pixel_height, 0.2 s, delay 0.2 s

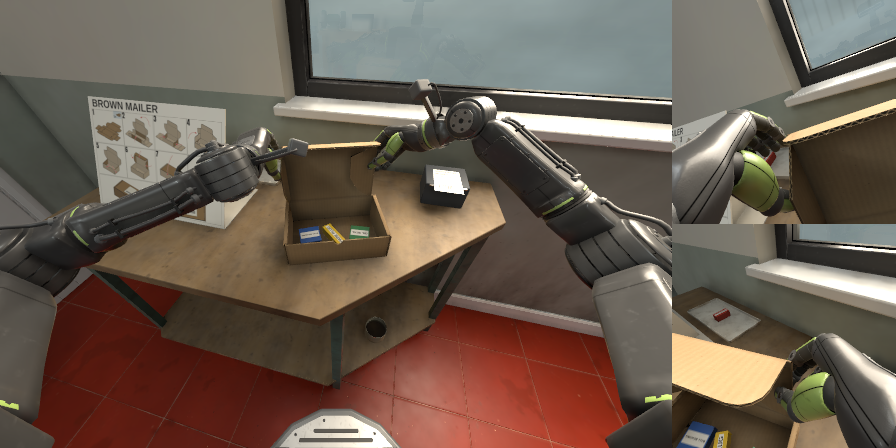R 83 291 513, -63 77 -7, -14 -3 99, 0, tips 13 44 122, 22 57 125, 5 57 124, -13 54 122, -28 55 109. L -135 274 490, 15 79 59, 27 54 -80, 55, tips 14 -12 124, 21 -82 125, 4 -82 125, -13 -83 122, -27 -85 109. Base. Head 0 44. Camera 460, 0 69 72, 100 0 0

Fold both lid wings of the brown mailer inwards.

R369164169500500500500t503528484i498480491m500488493r500500500l500500500 L280164178479529476499t503499500i500500500m500501500r500500500l500501500 B500500500
